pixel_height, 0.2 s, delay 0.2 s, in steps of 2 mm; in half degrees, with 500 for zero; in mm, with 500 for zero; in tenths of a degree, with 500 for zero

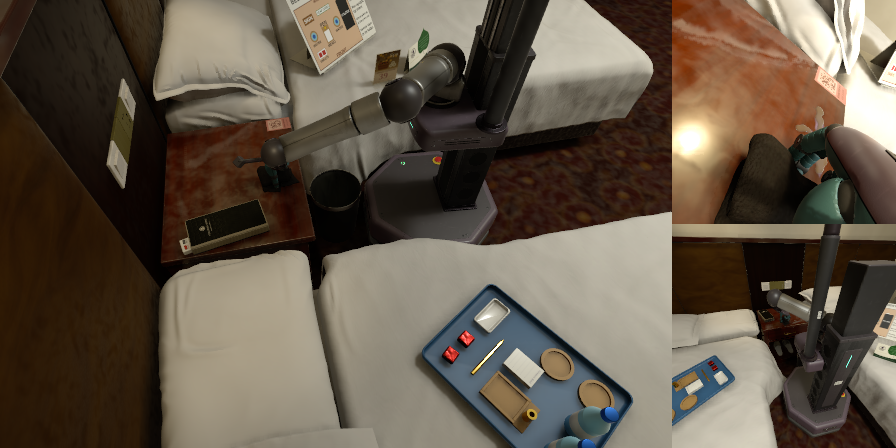R -205 969 905, 0 100 0, -20 0 98, 46, tips 15 15 124, 23 77 126, 6 74 125, -10 41 66, -21 39 60. Base. Camera 1546, -1 80 59, 100 1 0

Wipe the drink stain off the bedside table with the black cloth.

R274176288500500500486t500507500i501491500m500492500r500500500l500500500
